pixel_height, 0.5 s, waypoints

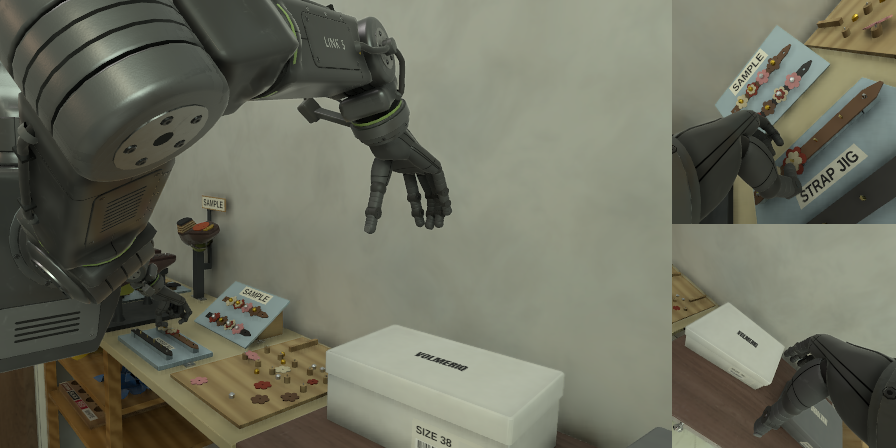R 78 75 614, 0 100 0, 73 0 68, 81, tips 13 -10 103, 18 89 104, 3 90 105, -11 90 102, -24 88 86. L -418 448 1296, -4 100 5, -76 0 -65, 16, tips 14 -19 91, 14 -59 92, 6 -36 60, -8 -34 53, -18 -33 48. Base. Camera 494, 0 13 99, 100 -2 0

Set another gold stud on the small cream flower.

R398222419500500500500 L220334066498498497499t500500500i500500500m500500502r500500501l501500502 B500500500
